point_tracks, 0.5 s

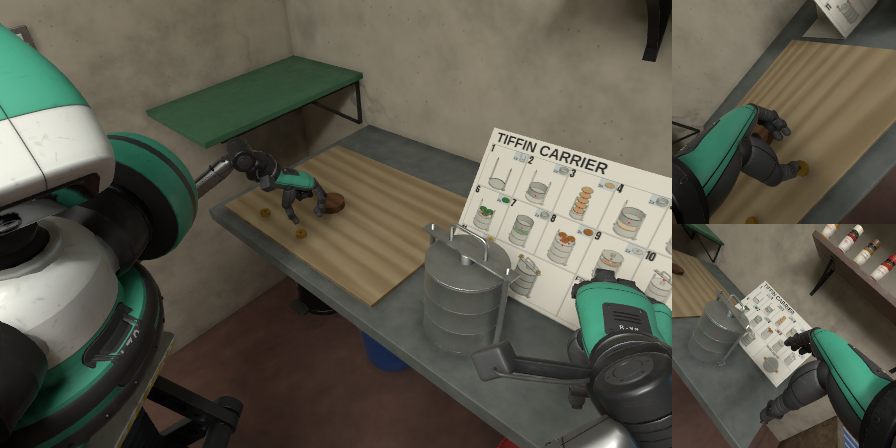R 264 128 498, 23 50 83, 30 -85 43, 96, tips 15 -12 123, 21 106 124, 4 106 125, -13 107 122, -28 104 102. L -68 -22 1083, 14 78 61, -89 37 -26, 40, tips 15 -19 124, 24 -74 125, 7 -74 125, -10 -40 66, -22 -39 60. Base. Camera 706, -10 -79 -60
0: (609.0, 301.4, 0.398)
1: (576.4, 396.3, 0.473)
2: (583.7, 292.3, 0.523)
3: (0.015, -0.012, 0.123)
4: (0.021, 0.106, 0.124)
5: (0.004, 0.106, 0.125)
6: (-0.013, 0.107, 0.122)
7: (-0.028, 0.104, 0.102)
10: (296.1, 170.3, 1.009)
11: (294.2, 218.3, 1.075)
12: (317.4, 209.1, 1.091)
13: (0.015, -0.019, 0.124)
14: (0.024, -0.074, 0.125)
15: (0.007, -0.074, 0.125)
16: (-0.010, -0.040, 0.066)
17: (-0.022, -0.039, 0.060)
base: (0.000, 0.000, 0.000)

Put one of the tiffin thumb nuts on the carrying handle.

0: (609.3, 301.5, 0.399)
1: (576.7, 396.4, 0.473)
2: (583.9, 292.4, 0.523)
10: (287.7, 175.2, 1.021)
11: (286.2, 222.6, 1.086)
12: (309.4, 213.6, 1.102)
17: (-0.021, -0.039, 0.060)
